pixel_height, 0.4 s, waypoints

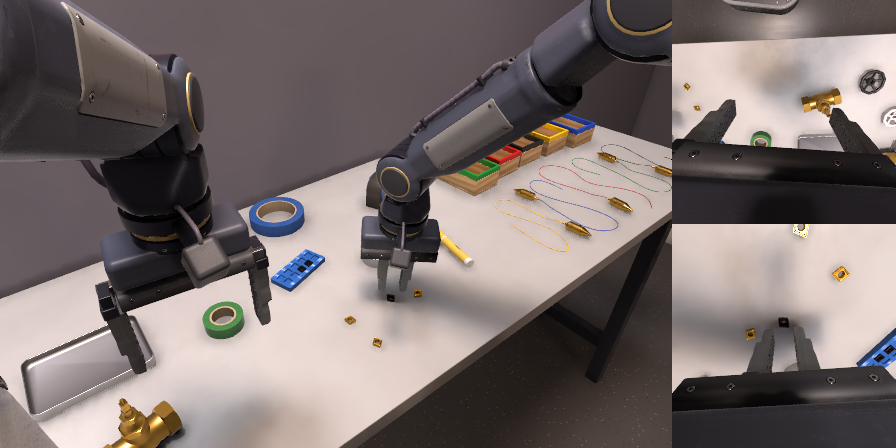R 77 505 564, -5 99 14, -100 -5 5, 23. L -138 335 308, 0 100 0, -88 0 -47, 110. Camera 540, -2 57 82, 100 3 0

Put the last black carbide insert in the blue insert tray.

R391290015500499500500 L202331205500500500500
